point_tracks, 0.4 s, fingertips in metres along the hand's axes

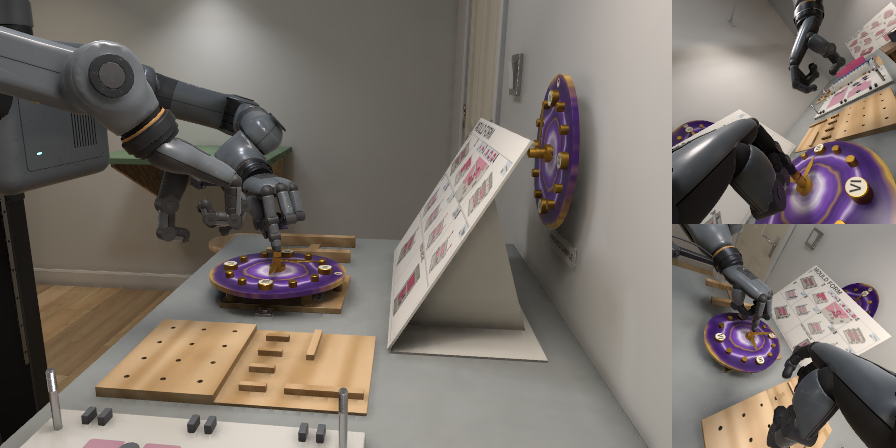R -162 20 690, 0 97 24, 88 -11 47, 24, tips 17 19 107, 26 74 109, 6 44 75, -13 40 66. L -90 29 871, 27 94 -22, -46 32 83, 0, tips 23 -44 81, 24 -48 124, 6 -44 75, -13 -40 67. Base. Camera 313, 0 -97 -25
0: (200.2, 142.5, 0.661)
1: (188.1, 241.3, 0.680)
2: (222.7, 236.8, 0.700)
3 thumb: (0.017, 0.019, 0.107)
4 index: (0.026, 0.074, 0.109)
5 middle: (0.006, 0.044, 0.075)
6 ring: (-0.013, 0.040, 0.066)
10: (259.5, 171.4, 0.897)
11: (275.6, 243.0, 0.879)
12: (280.4, 239.2, 0.862)
13 thumb: (0.023, -0.044, 0.081)
14 index: (0.024, -0.048, 0.124)
15 middle: (0.006, -0.044, 0.075)
16 ring: (-0.013, -0.040, 0.067)
base: (0.000, 0.000, 0.000)

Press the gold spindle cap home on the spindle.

0: (200.4, 142.8, 0.661)
1: (188.0, 241.6, 0.680)
2: (223.0, 237.1, 0.700)
3 thumb: (0.017, 0.018, 0.107)
4 index: (0.026, 0.074, 0.108)
5 middle: (0.006, 0.044, 0.074)
6 ring: (-0.013, 0.040, 0.067)
10: (260.3, 176.2, 0.898)
11: (276.3, 247.9, 0.881)
12: (281.1, 244.3, 0.865)
14 index: (0.023, -0.046, 0.124)
